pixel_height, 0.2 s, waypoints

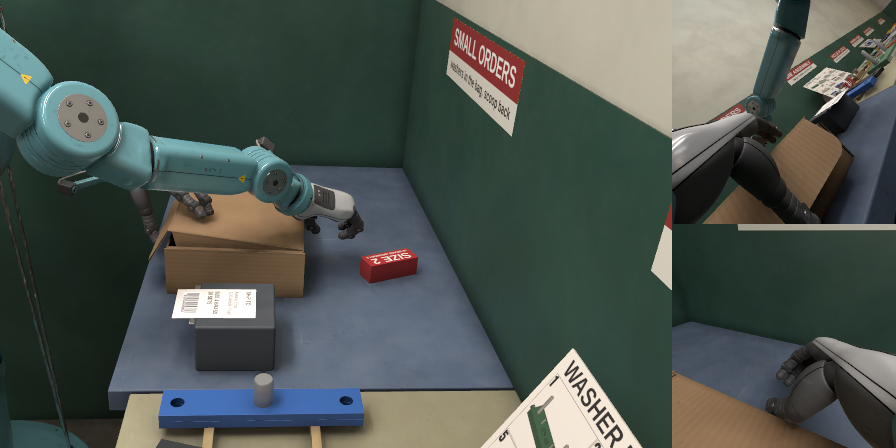R 21 500 1047, 0 80 60, 100 -4 5, 29, tips 15 25 124, 21 69 125, 4 69 125. L -222 485 989, 55 78 -30, -67 63 39, 96, tips 15 19 120, 21 -111 121, 4 -111 123. Base. Camera 561, 3 42 90, 100 -7 0

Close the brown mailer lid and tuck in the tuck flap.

R327227061500500500505t501495500i500499500m500499500 L180225078500501499500t496493502i500500500m500500500 B500500500
